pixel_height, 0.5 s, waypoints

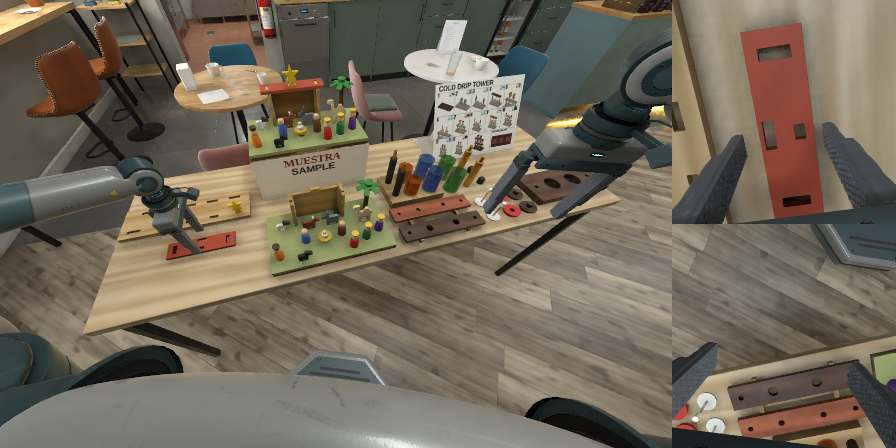R 396 358 310, 0 100 0, -99 0 11, 128. L -443 600 393, 0 100 1, 26 1 -97, 75. Base. Camera 638, 0 80 60, 100 0 0

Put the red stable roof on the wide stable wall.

R523208280500500500500 L200243013499500501500 B500500500
